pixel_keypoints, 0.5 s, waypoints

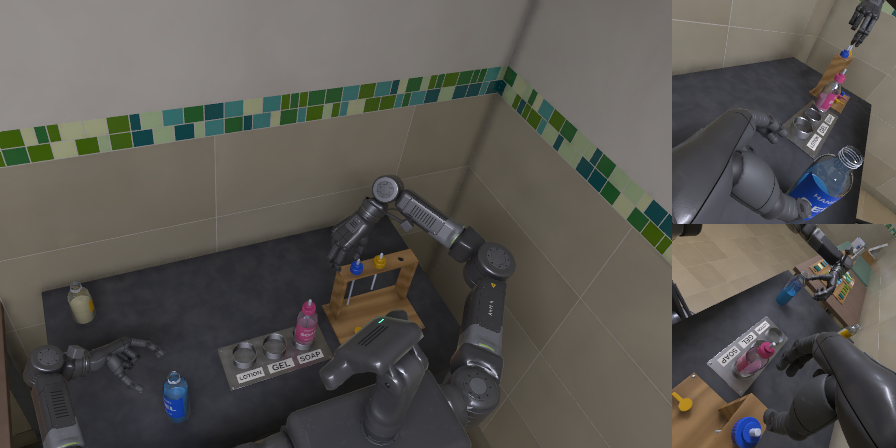R 28 95 1476, -13 69 71, -79 36 -49, 48, tips 15 15 124, 24 79 126, 6 78 125, -10 40 66, -21 39 59. L -434 339 1331, 75 59 31, -25 68 -69, 80, tips 15 1 124, 24 -94 126, 6 -94 125, -10 -40 66, -21 -39 59. Base. Camera 1382, 13 -69 -71

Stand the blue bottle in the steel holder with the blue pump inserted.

R531498525533539522512553524t500500500i500500500m500500500r500500500l500500500 L267683502301751502320700499t500500500i500500500m500500500r500500500l500500499 B500500500
